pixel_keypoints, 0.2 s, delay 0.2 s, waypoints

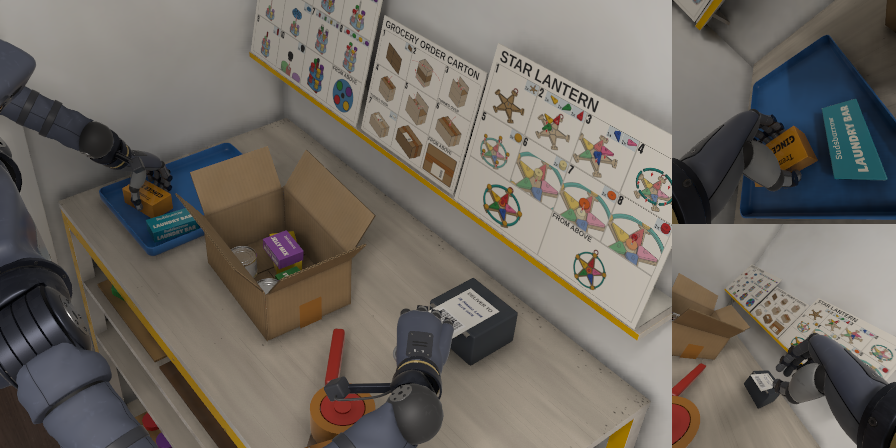R 113 172 1281, 10 21 97, 12 -97 19, 11, tips 15 34 124, 21 60 126, 4 60 125, -13 60 122, -28 62 110. L -404 -59 1900, -1 78 62, -63 48 -61, 56, tips 15 -11 125, 21 -82 126, 4 -82 126, -13 -82 122, -27 -84 109. Base. Camera 1993, 0 -78 -62

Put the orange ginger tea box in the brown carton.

R574660500573689500576653500t500500500i500501500m500500500r500500500l500500500 L308391500306468503326450497t499499500i500504500m500503500r500508500l500508500 B500500500
